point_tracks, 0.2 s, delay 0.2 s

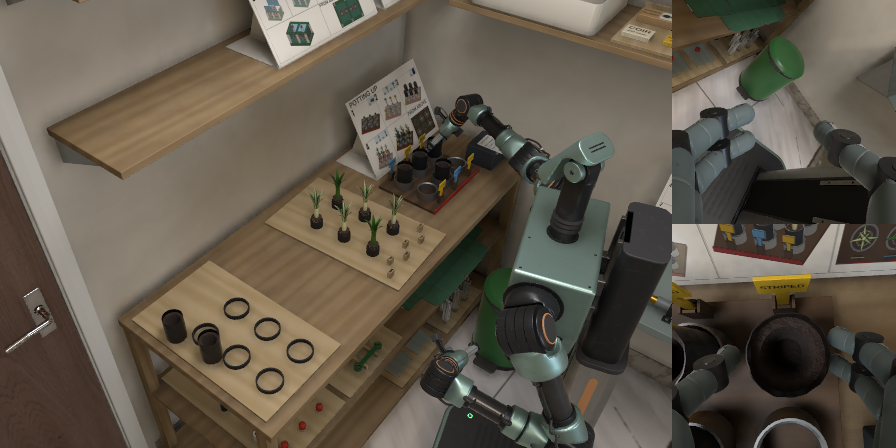R 360 -293 2305, -36 45 82, 62 -53 57, 66, tips 0 -42 145, 12 41 147, -12 41 147. L 337 341 1708, 40 -10 91, 80 -44 -40, 44, tips 0 31 145, 12 -30 147, -12 -30 147. Base. Camera 1409, 0 -74 -67
0: (450.8, 123.6, 2.207)
1: (427.6, 148.1, 2.281)
2: (440.1, 137.3, 2.330)
3: (0.000, -0.042, 0.145)
4: (0.012, 0.041, 0.147)
5: (-0.012, 0.041, 0.147)
10: (449.2, 362.8, 1.599)
11: (470.4, 345.0, 1.695)
12: (449.5, 353.7, 1.721)
13: (0.000, 0.031, 0.145)
14: (0.012, -0.030, 0.147)
15: (-0.012, -0.030, 0.147)
base: (0.000, 0.000, 0.000)

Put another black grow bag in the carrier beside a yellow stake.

0: (452.1, 110.7, 2.170)
1: (427.7, 136.7, 2.240)
2: (441.8, 124.7, 2.295)
3: (0.000, -0.047, 0.145)
4: (0.012, 0.046, 0.147)
5: (-0.012, 0.045, 0.147)
10: (449.2, 362.8, 1.599)
11: (470.5, 345.0, 1.695)
12: (449.4, 353.7, 1.721)
13: (0.000, 0.031, 0.146)
14: (0.012, -0.031, 0.147)
15: (-0.012, -0.031, 0.147)
